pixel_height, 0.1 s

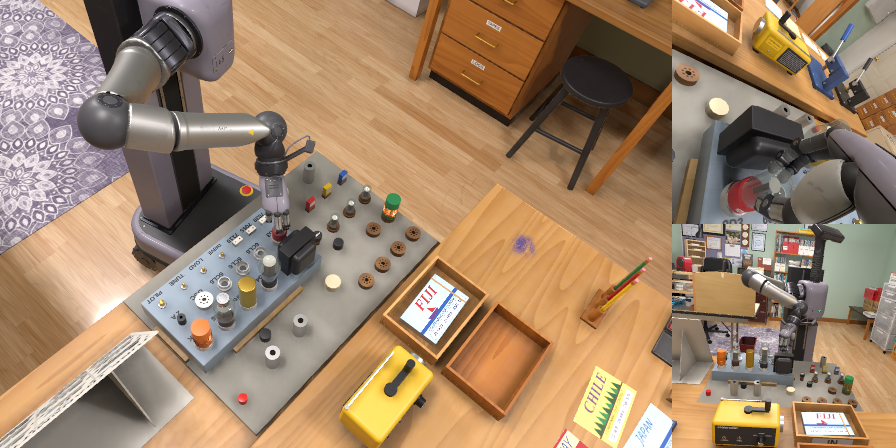R -17 951 647, 2 100 1, 15 1 -99, 21, tips 14 21 104, 21 54 105, 6 55 105, -9 36 47. Base. Camera 1089, 9 82 56, 99 -11 0

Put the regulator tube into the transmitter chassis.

R279222128500500500485t503525491i497486495m499489495r500500500 B500500500
